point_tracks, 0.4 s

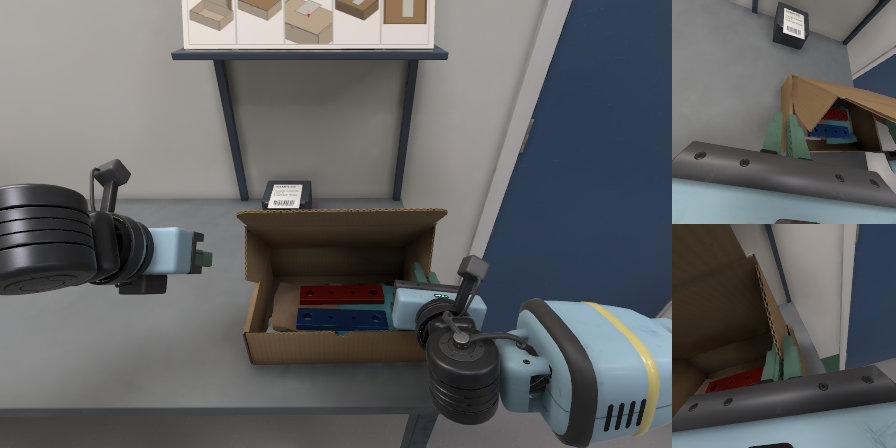R 137 76 530, 4 -37 93, 100 9 0, 3. L -192 49 459, 20 17 96, 98 -4 -20, 8. Base. Head 0 36. Camera 510, 0 -81 -59
0: (439.1, 317.4, 0.419)
1: (413.1, 269.6, 0.530)
2: (427.1, 270.9, 0.530)
10: (127.9, 250.1, 0.343)
11: (206.4, 258.0, 0.456)
12: (188.5, 258.4, 0.461)
base: (0.000, 0.000, 0.000)
head: (0.000, 0.627)

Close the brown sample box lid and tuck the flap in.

0: (438.8, 317.2, 0.419)
1: (412.3, 269.7, 0.531)
2: (427.2, 271.1, 0.531)
10: (110.2, 183.4, 0.336)
11: (197.5, 227.0, 0.437)
12: (181.9, 229.2, 0.444)
